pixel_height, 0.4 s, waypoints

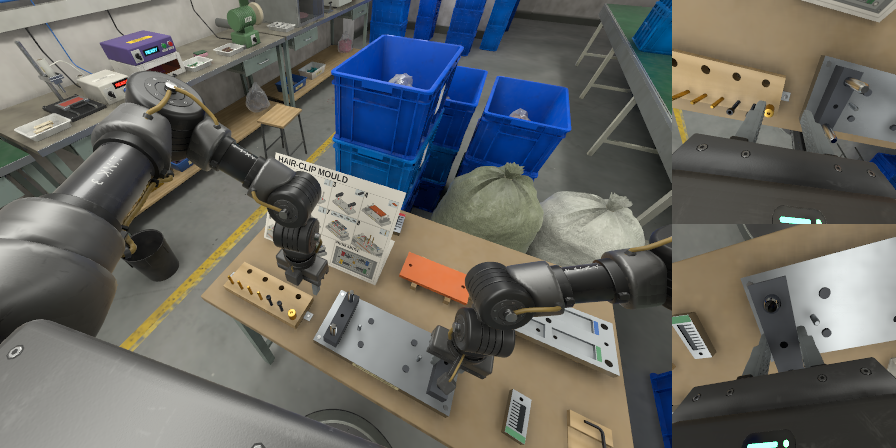R 246 670 160, 0 100 0, -89 0 46, 36. L -76 616 331, 0 100 0, 88 0 -47, 50. Base. Camera 755, 0 76 66, 100 0 0

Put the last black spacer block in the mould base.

R440367055500500500465 L305284140500500500500 B500500500
